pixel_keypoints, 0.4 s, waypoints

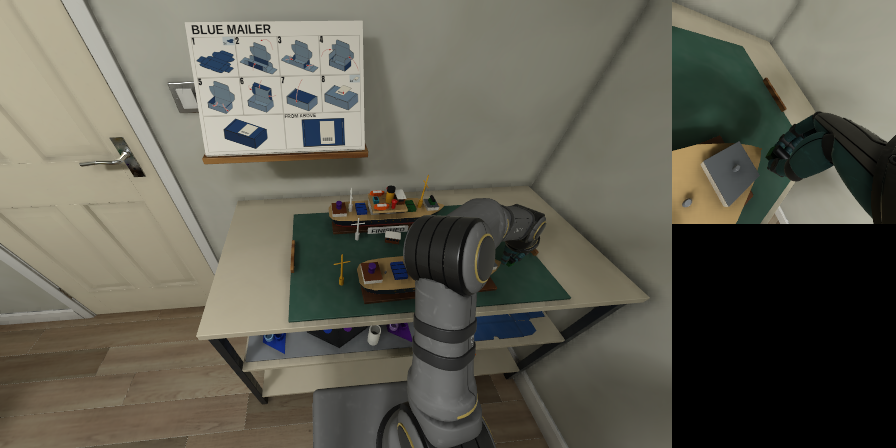R 465 95 688, -1 72 69, 91 -28 30, 12, tips 13 28 104, 18 52 105, 4 52 105. Base. Head -5 44. Camera 645, 0 -73 -69

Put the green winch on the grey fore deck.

R672495506648543511655542500t501511497i500493498m500496498 B500500500
